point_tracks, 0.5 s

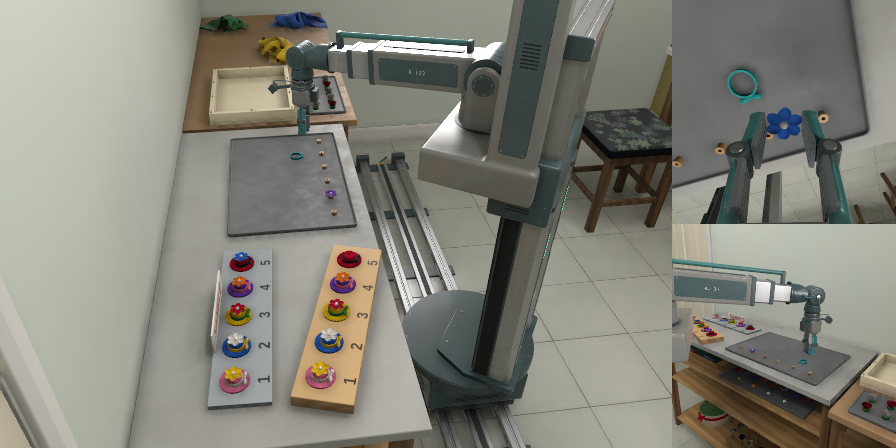R -99 -301 1847, 1 80 60, 20 -59 79, 32. Base. Camera 944, 0 -80 -59
0: (301.6, 89.4, 1.775)
1: (301.1, 129.6, 1.826)
2: (305.1, 121.8, 1.867)
base: (0.000, 0.000, 0.000)

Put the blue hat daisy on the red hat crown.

0: (309.1, 101.7, 1.661)
1: (309.3, 141.6, 1.724)
2: (311.4, 138.4, 1.740)
